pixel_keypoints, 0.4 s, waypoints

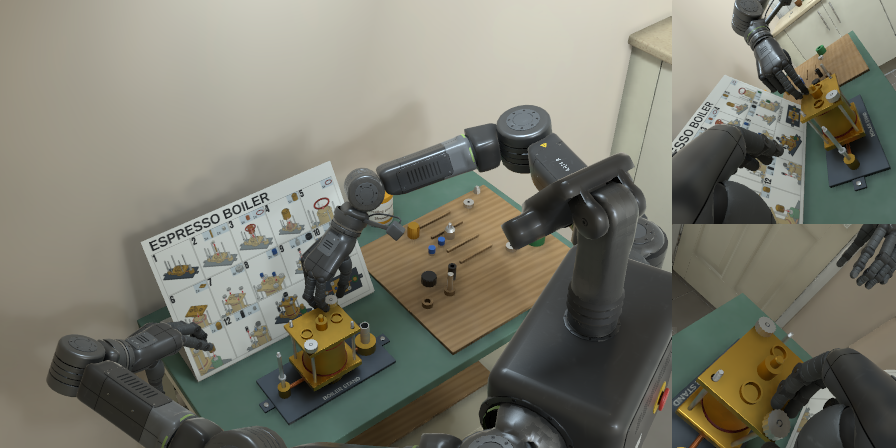R -9 140 1546, 4 76 64, -74 45 -49, 28, tips 15 25 124, 24 68 125, 6 69 125, -10 40 66, -22 39 60. L -256 246 1364, 24 57 79, -60 73 -34, 96, tips 15 12 123, 21 -106 124, 4 -106 125, -13 -107 122, -28 -104 102. Base. Camera 1281, -6 -75 -66

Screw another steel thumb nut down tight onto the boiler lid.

R490538500494596503494620497t499500500i500500501m500499500r500500500l500500499 L317669500324760500368677500 B500500500
